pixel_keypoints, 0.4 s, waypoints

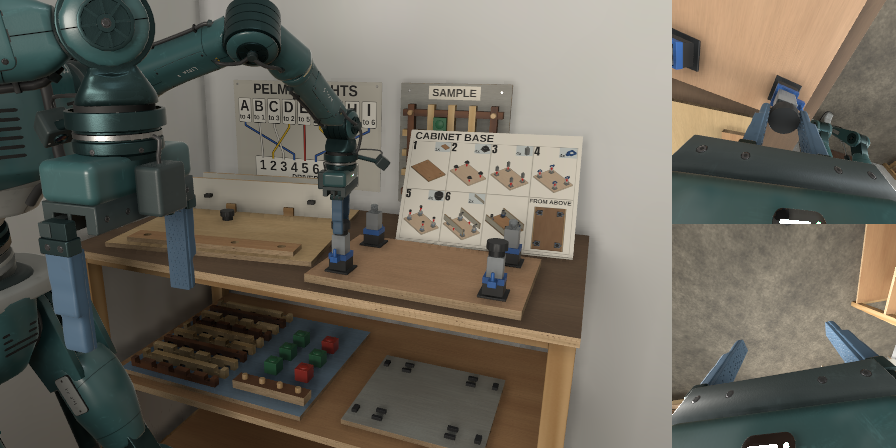R -159 61 461, 0 96 29, 36 -27 89, 110. L 10 2 1203, 1 96 29, -26 28 -92, 38. Base. Camera 462, 0 -96 -29

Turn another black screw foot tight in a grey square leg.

R285390500 L504414500499507494508492506 B500500500
